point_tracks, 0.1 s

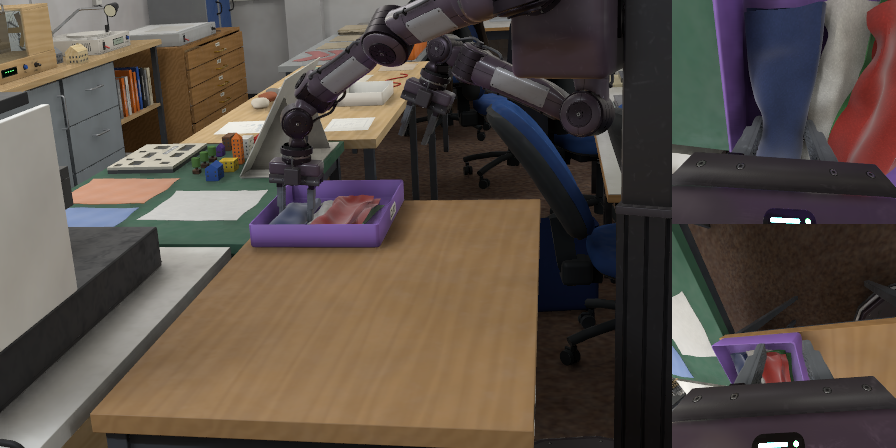R 180 -205 2268, -31 89 34, 89 40 -24, 47. L -87 -21 2156, -1 95 30, 98 8 -20, 52. Base. Camera 618, -7 -95 -29
0: (430.7, 85.2, 2.227)
1: (400.0, 128.6, 2.276)
2: (426.2, 139.5, 2.260)
10: (295.5, 160.0, 2.120)
11: (311.3, 214.5, 2.149)
12: (279.5, 212.0, 2.163)
base: (0.000, 0.000, 0.000)

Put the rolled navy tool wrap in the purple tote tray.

0: (430.6, 85.3, 2.227)
1: (400.0, 128.7, 2.276)
2: (426.2, 139.5, 2.260)
10: (296.6, 159.5, 2.118)
11: (314.5, 214.3, 2.147)
12: (277.9, 211.1, 2.163)
